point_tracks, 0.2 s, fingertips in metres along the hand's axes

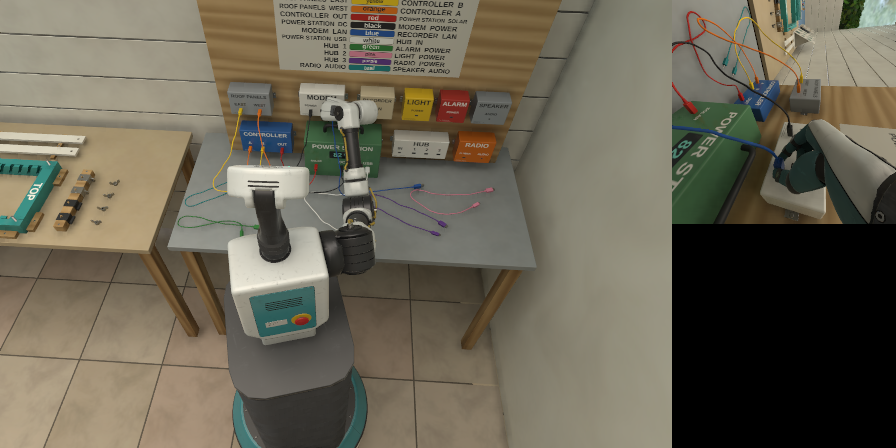R -12 -385 1625, 3 -20 98, -99 -11 1, 2, tips 15 34 125, 16 59 126, 7 45 63, -11 43 56, -22 42 51. Base. Camera 2168, 1 -60 -80
0: (330.2, 113.4, 1.508)
1: (334.8, 115.1, 1.625)
2: (328.6, 114.4, 1.625)
3 thumb: (0.015, 0.034, 0.125)
4 index: (0.016, 0.059, 0.126)
5 middle: (0.007, 0.045, 0.063)
6 ring: (-0.011, 0.043, 0.056)
7 little: (-0.022, 0.042, 0.051)
base: (0.000, 0.000, 0.000)

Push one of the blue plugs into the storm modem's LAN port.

0: (330.3, 113.2, 1.508)
1: (334.6, 114.8, 1.625)
2: (329.0, 114.1, 1.626)
3 thumb: (0.016, 0.045, 0.122)
4 index: (0.018, 0.050, 0.123)
5 middle: (0.007, 0.045, 0.064)
7 little: (-0.021, 0.042, 0.051)
